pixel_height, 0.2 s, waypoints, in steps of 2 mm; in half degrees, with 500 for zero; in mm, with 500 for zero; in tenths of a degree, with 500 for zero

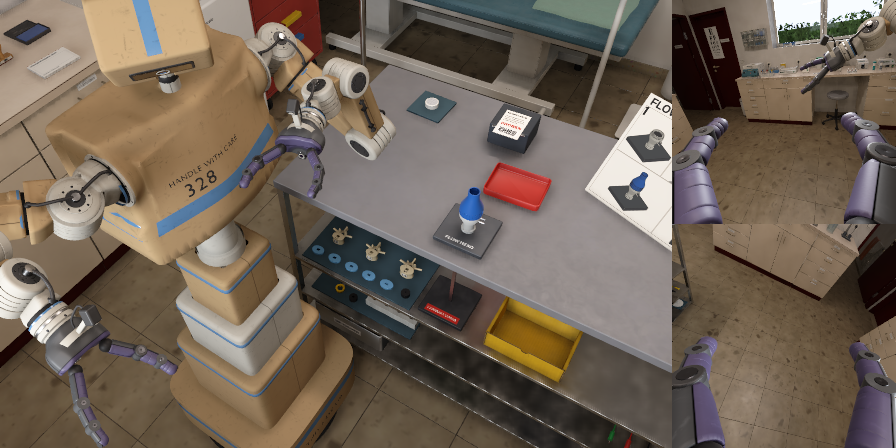R -337 791 359, 70 50 -51, -38 -34 -86, 126, tips 0 -74 146, 0 74 147. L -145 735 722, -31 5 -95, -95 7 31, 112, tips 0 65 147, 0 -64 147. Base. Camera 2042, -5 76 65, 100 6 0

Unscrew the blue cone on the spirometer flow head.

R135398625500500500500 L299180660494485519486t500493499i500510499
